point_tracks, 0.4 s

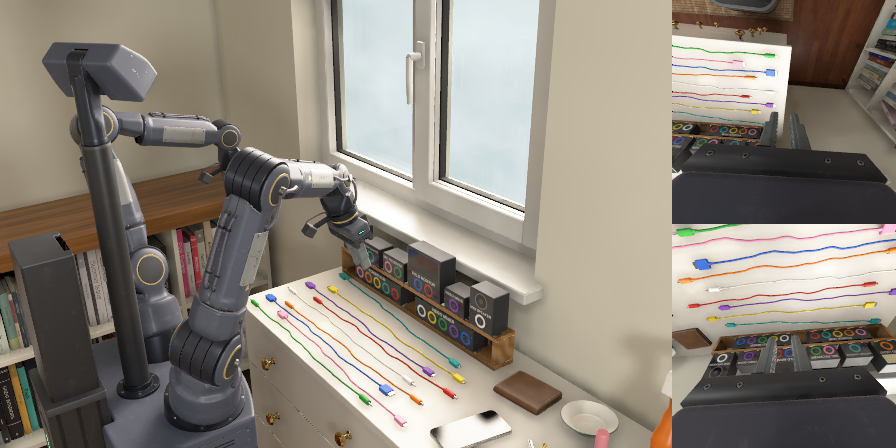R 58 85 1609, 32 79 52, -54 -31 79, 21. L -227 -33 1849, 23 84 49, -54 -31 78, 16. Base. Camera 927, -4 -92 -39
0: (344.3, 218.3, 1.546)
1: (365.6, 263.0, 1.593)
2: (355.5, 256.8, 1.625)
10: (235.4, 170.5, 1.791)
11: (245.9, 208.7, 1.863)
12: (251.9, 212.7, 1.835)
base: (0.000, 0.000, 0.000)

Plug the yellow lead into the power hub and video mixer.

0: (373.2, 242.3, 1.553)
1: (400.4, 278.9, 1.609)
2: (391.0, 273.3, 1.637)
10: (269.1, 187.1, 1.774)
11: (283.6, 221.7, 1.852)
12: (290.3, 226.0, 1.824)
